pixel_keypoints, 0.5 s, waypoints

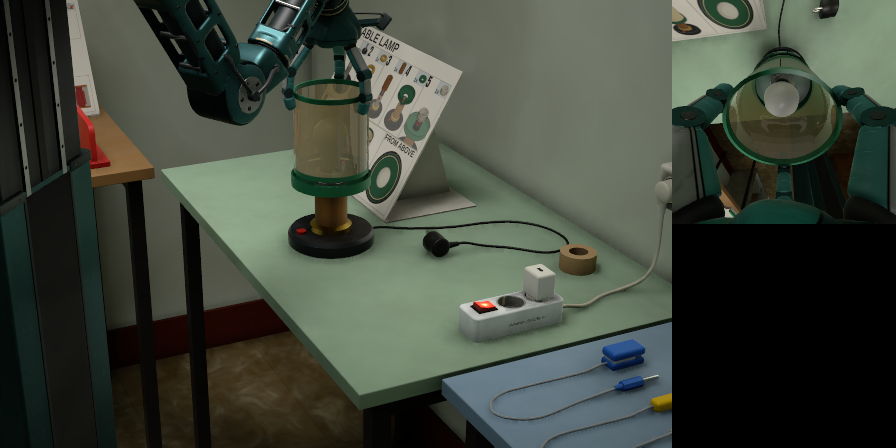R -8 -209 1845, 0 92 40, -20 39 -90, 121, tips 0 -71 154, 58 34 153, -59 34 153. Base. Camera 1605, 0 -92 -40

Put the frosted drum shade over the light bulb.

R493213504502303500485337508t500505501i489493501m512493501 B500500500
